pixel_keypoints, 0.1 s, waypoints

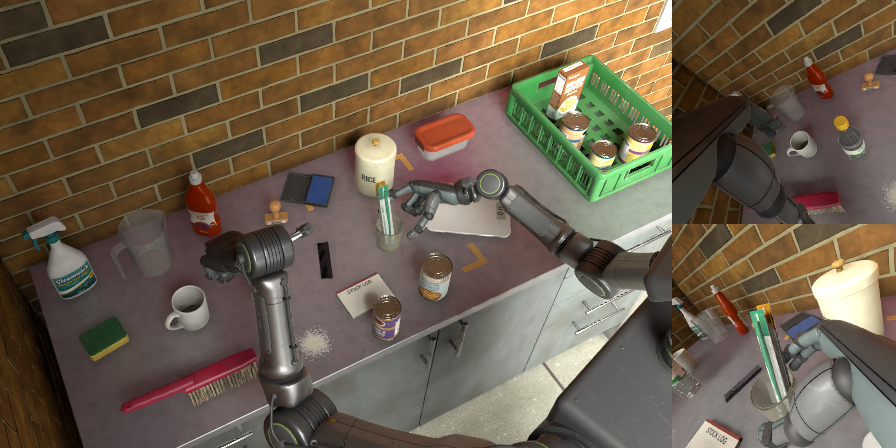R 157 -7 1794, -67 74 6, -64 -61 48, 82, tips 18 6 148, 28 106 149, 7 106 149, -12 48 79, -25 47 71. L -178 104 1373, 1 62 79, 70 56 -45, 114, tips 18 13 147, 28 -124 149, 8 -124 149, -12 -48 79, -25 -46 71. Camera 1492, -1 -62 -79

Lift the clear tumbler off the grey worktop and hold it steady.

R587451503568521505542487503t500499500i500501500m501500500r499500500l500500501 L400524500430611500385549500t500500500i500500500m500500500r500500501l500500500
